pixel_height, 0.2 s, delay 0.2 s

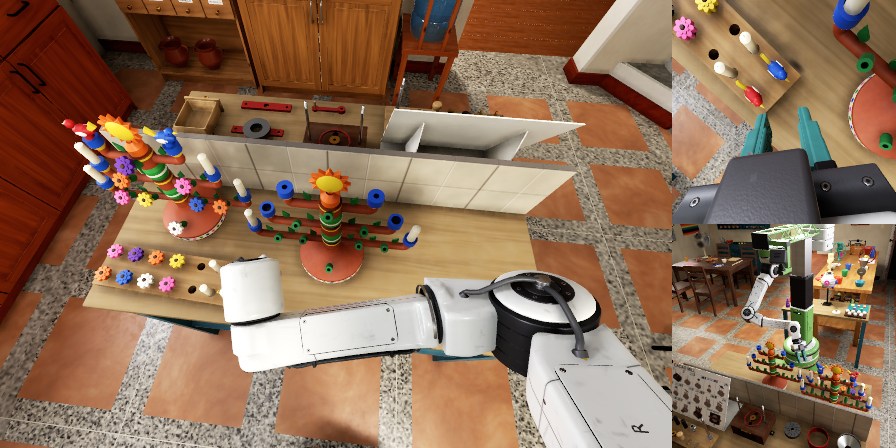R -175 572 161, -29 91 30, 71 0 70, 32. Base. Head 20 63. Camera 720, 0 89 45, 100 0 0

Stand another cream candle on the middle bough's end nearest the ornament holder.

R211287118501492501500
